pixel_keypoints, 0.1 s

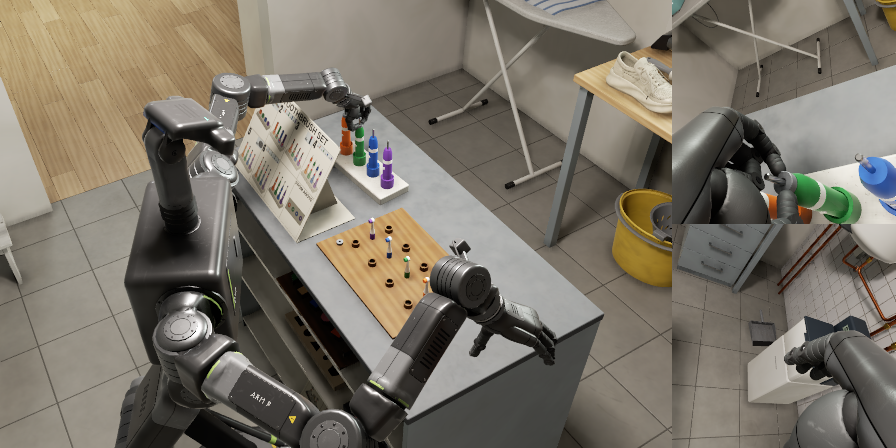R 298 215 1240, 3 73 68, 100 -5 1, 96, tips 15 -12 123, 21 106 124, 4 106 125, -13 107 122, -28 104 102. L 67 -286 2132, 3 73 68, -58 57 -58, 6, tips 17 -32 106, 18 -60 108, 7 -45 64, -10 -42 58, -22 -41 52. Base. Camera 1398, -3 -73 -68

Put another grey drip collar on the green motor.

R681616500638687500704682500 L521303500518359499525350501t500501500i500499500m500500501r500500500l501501501 B500500500
